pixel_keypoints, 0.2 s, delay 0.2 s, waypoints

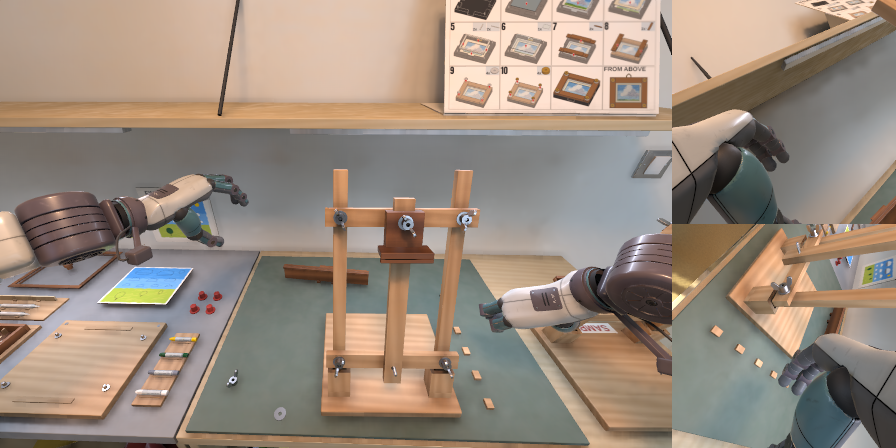R 383 197 541, 44 45 78, -89 11 44, 78, tips 21 9 153, 34 107 155, 9 107 154. L -235 -10 582, 30 37 88, -35 90 -26, 77, tips 21 -9 153, 34 -107 155, 9 -107 154. Base. Head 0 30. Camera 1444, 0 -87 -50

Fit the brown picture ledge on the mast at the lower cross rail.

R696625501721646498658642503t500500500i500500500m500500500 L377456613405530564419472597t500500500i501500500m500500500 B499499500 E498502
